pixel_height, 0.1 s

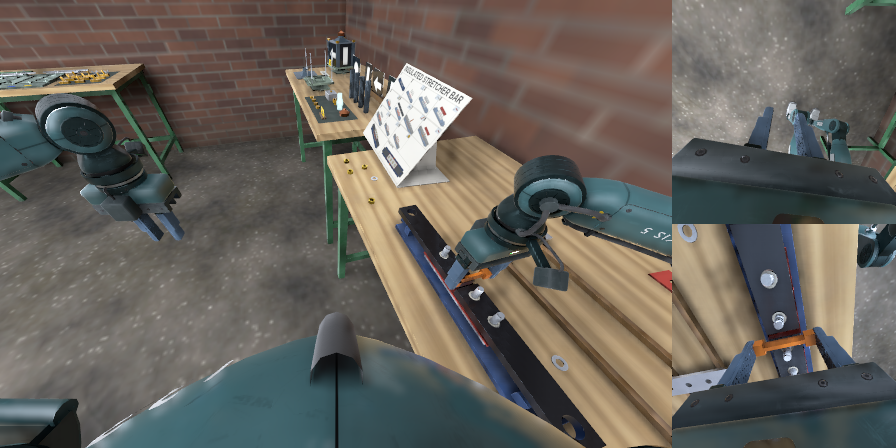R 259 375 225, 0 100 0, -97 0 -26, 79. L -329 325 291, 0 100 1, 100 0 5, 30. Base. Head 0 46. Camera 453, 0 72 70, 100 0 0

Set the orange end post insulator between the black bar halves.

R471277070498500507490 L166232127 B500500500
